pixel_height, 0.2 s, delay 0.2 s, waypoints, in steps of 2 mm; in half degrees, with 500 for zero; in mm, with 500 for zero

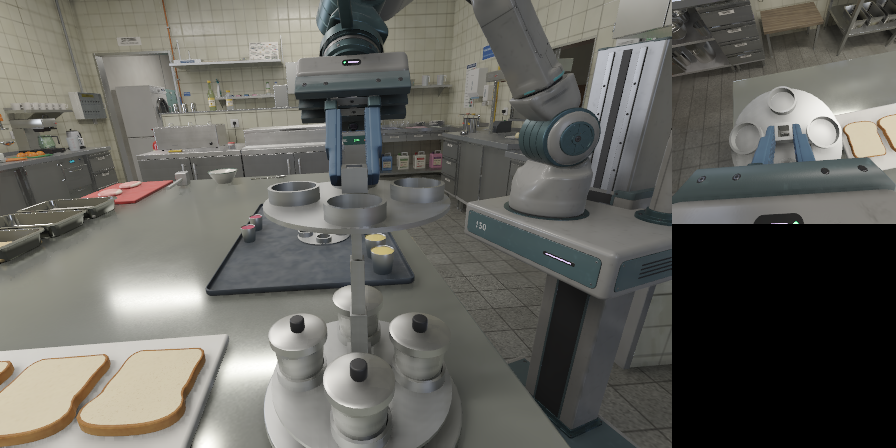R 15 53 300, -3 75 -66, -100 0 6, 23. Camera 1170, -2 33 94, 100 5 0

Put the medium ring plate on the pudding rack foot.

R354195546500499501477
